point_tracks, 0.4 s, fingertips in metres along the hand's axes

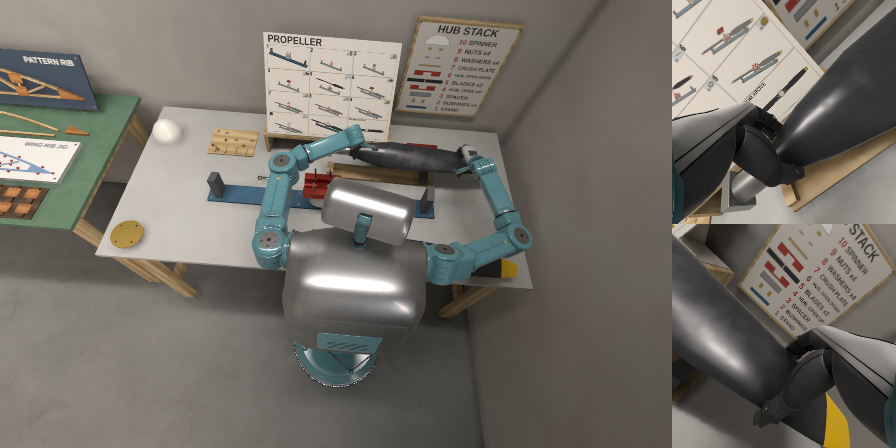R 526 -263 1348, -1 20 98, 10 -98 20, 86, tips 15 -10 124, 21 94 126, 4 88 125. L 81 -311 1349, -4 47 88, -9 88 -47, 41, tips 15 -16 124, 22 -72 125, 4 -72 125. Base. Camera 1199, 4 -47 -88
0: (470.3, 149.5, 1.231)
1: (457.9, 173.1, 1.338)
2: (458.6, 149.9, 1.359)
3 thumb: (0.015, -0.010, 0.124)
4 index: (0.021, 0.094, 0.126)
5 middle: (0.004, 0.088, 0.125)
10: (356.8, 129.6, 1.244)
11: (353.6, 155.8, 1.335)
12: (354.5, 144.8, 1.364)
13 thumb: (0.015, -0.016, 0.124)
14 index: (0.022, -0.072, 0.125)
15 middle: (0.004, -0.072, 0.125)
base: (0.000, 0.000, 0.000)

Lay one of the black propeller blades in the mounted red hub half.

0: (478.9, 148.9, 1.147)
1: (465.0, 172.4, 1.255)
2: (465.5, 151.2, 1.273)
3 thumb: (0.016, 0.028, 0.126)
4 index: (0.020, 0.071, 0.126)
5 middle: (0.004, 0.077, 0.123)
10: (357.3, 127.9, 1.157)
11: (353.9, 154.5, 1.252)
12: (354.7, 145.6, 1.274)
13 thumb: (0.020, -0.054, 0.112)
14 index: (0.020, -0.051, 0.119)
15 middle: (0.004, -0.060, 0.121)
